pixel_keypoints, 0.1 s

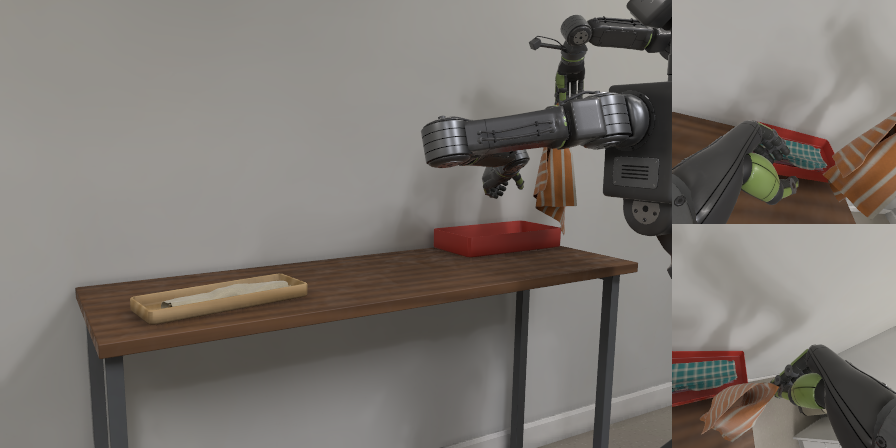R 642 -332 1781, 2 99 17, 24 -17 96, 0, tips 15 44 125, 28 49 125, 4 48 125, -13 47 122, -27 49 109. L 472 -105 1686, 62 43 65, 68 12 -73, 32, tips 15 -23 124, 21 -70 125, 4 -70 125, -13 -71 122, -28 -74 110. Base. Camera 376, 0 -99 -16

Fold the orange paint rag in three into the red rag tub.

R725260500723324501722325501t503527489i492486494m501494497r500500500l500500500 L660407501686439506669437504t500500500m500500500r500499500l500500500 B500500500
